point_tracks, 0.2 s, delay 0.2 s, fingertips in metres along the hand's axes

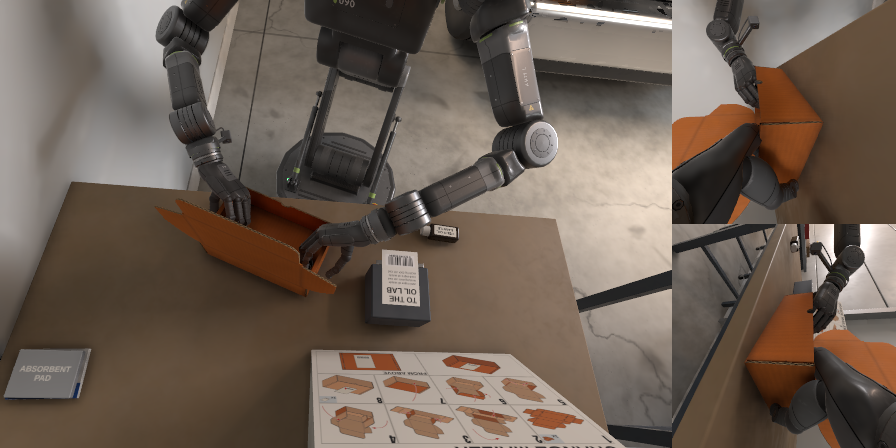R -242 3 792, -27 90 34, 92 34 -17, 32, tips 15 23 124, 21 71 125, 4 71 125, -13 71 122, -27 73 109. L -34 93 765, -41 85 34, 90 44 -2, 32, tips 15 -23 124, 21 -70 126, 4 -71 125, -12 -71 122, -27 -74 110. Base. Camera 1570, 10 -41 -90
0: (234.7, 172.7, 0.752)
1: (214.9, 220.4, 0.797)
2: (235.5, 228.5, 0.788)
3 thumb: (0.015, 0.023, 0.124)
4 index: (0.021, 0.071, 0.125)
5 middle: (0.004, 0.071, 0.125)
6 ring: (-0.013, 0.071, 0.122)
7 little: (-0.027, 0.073, 0.109)
10: (342.2, 218.8, 0.724)
11: (329.9, 272.2, 0.765)
12: (307.9, 261.4, 0.766)
13 thumb: (0.015, -0.023, 0.124)
14 index: (0.021, -0.070, 0.126)
15 middle: (0.004, -0.071, 0.125)
16 ring: (-0.012, -0.071, 0.122)
17 little: (-0.027, -0.074, 0.110)
base: (0.000, 0.000, 0.000)

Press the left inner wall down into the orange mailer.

0: (234.9, 172.3, 0.752)
1: (215.1, 220.0, 0.797)
2: (235.8, 228.0, 0.788)
10: (342.4, 217.4, 0.725)
11: (330.2, 270.9, 0.765)
12: (308.1, 260.1, 0.766)
16 ring: (-0.012, -0.072, 0.122)
